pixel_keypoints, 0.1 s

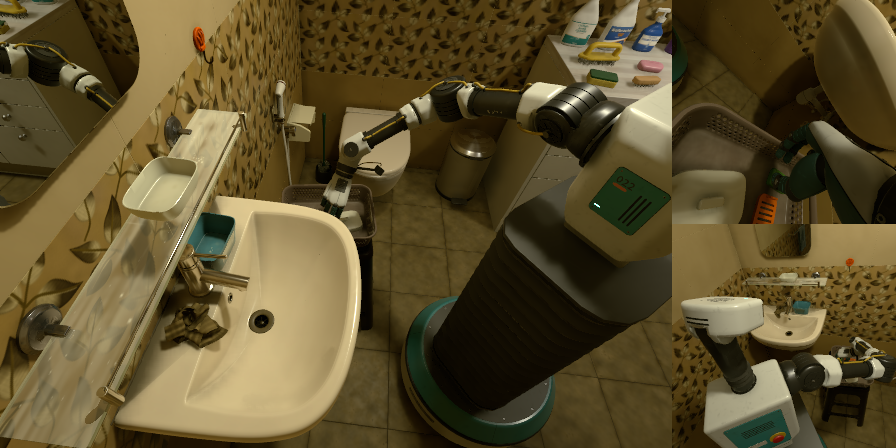R -7 -35 1190, -27 59 76, -20 74 -64, 21, tips 14 29 124, 23 64 126, 7 65 125, -10 40 66, -21 39 60. Base. Camera 1566, 3 -63 -77

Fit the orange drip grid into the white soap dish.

R509451508500477510498494505t500501500i500500500m500500500l500501499 B500500500
